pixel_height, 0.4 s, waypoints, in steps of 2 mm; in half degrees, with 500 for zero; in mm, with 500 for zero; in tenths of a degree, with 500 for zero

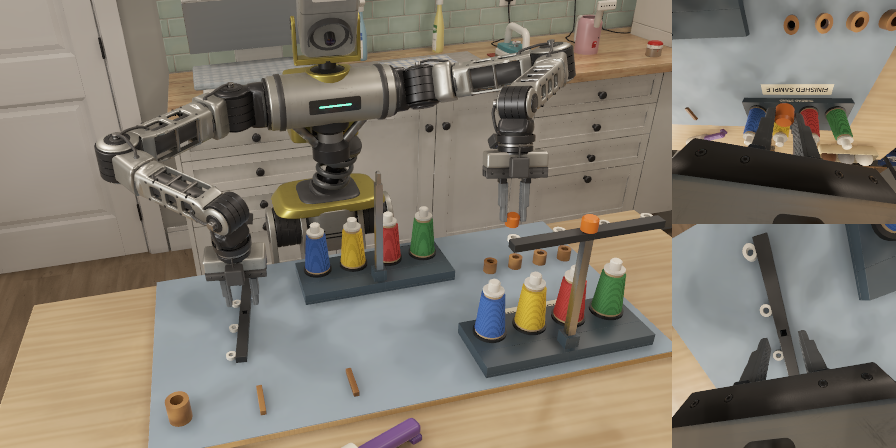R -212 707 958, -1 99 16, 100 0 7, 40. L 312 577 1018, -1 96 -30, 100 0 -4, 25. Base. Camera 1652, -2 50 87, 100 4 0

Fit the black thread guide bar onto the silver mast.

R243310456500500500500 L512214538500500500490 B500500500
